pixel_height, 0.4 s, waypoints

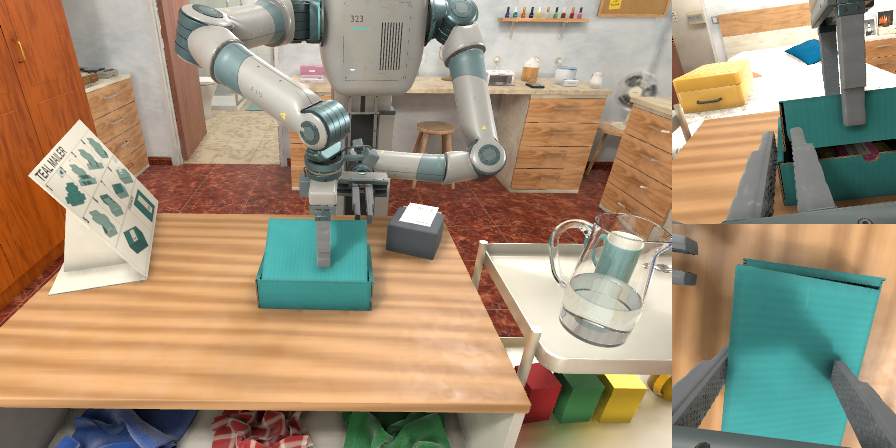R -19 437 737, 0 99 17, -2 17 -99, 97. L 66 427 840, -2 14 -99, -100 -2 1, 16. Base. Camera 547, 0 47 88, 100 -1 0

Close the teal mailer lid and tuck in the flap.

R324245103496500500499 L369209129496506485500 B500500500
